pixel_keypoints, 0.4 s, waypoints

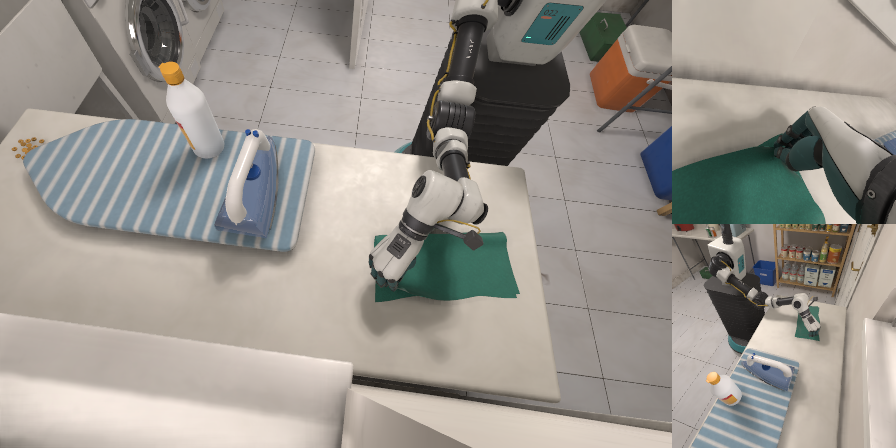R 124 129 693, 4 59 81, -72 57 -38, 0, tips 17 42 124, 22 52 126, 4 45 125, -12 47 122, -28 49 109. Camera 709, 3 -44 -90

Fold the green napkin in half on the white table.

R561545505558583504552592504t504540475i495472486m501490494r500501500l500500500
